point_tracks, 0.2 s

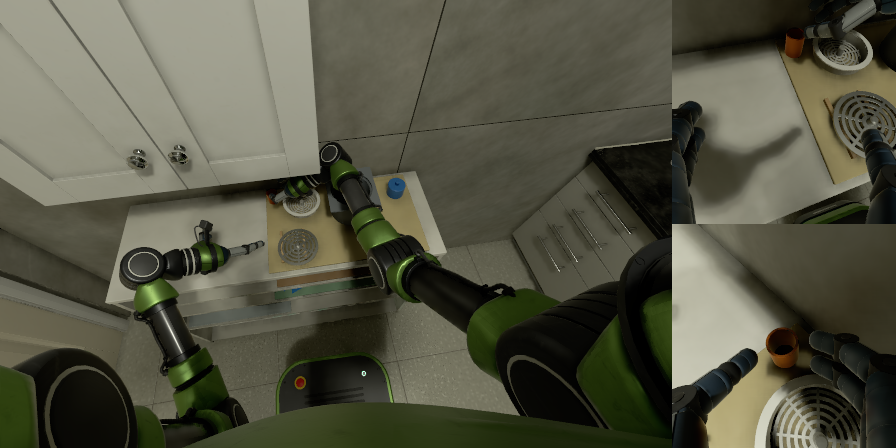R -184 -112 904, -67 4 74, 46 -75 47, 43, tips 0 -31 145, 12 29 147, -12 29 147. L -277 41 763, 16 -28 95, 98 19 -11, 126, tips 0 75 145, 12 -74 147, -12 -74 147. Camera 1608, 0 -51 -86
0: (299.0, 182.5, 0.816)
1: (271.6, 195.0, 0.889)
2: (282.6, 181.3, 0.919)
3: (0.000, -0.031, 0.145)
4: (0.012, 0.029, 0.147)
5: (-0.012, 0.029, 0.147)
10: (205.6, 255.4, 0.649)
11: (257.8, 243.4, 0.755)
12: (207.1, 232.8, 0.771)
13: (0.000, 0.075, 0.145)
14: (0.012, -0.074, 0.147)
15: (-0.012, -0.074, 0.147)

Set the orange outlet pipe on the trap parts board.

0: (299.6, 180.5, 0.820)
1: (271.4, 194.5, 0.890)
2: (281.1, 180.1, 0.920)
3: (0.000, -0.030, 0.145)
10: (205.6, 255.5, 0.649)
11: (257.8, 243.6, 0.755)
12: (207.1, 232.9, 0.771)
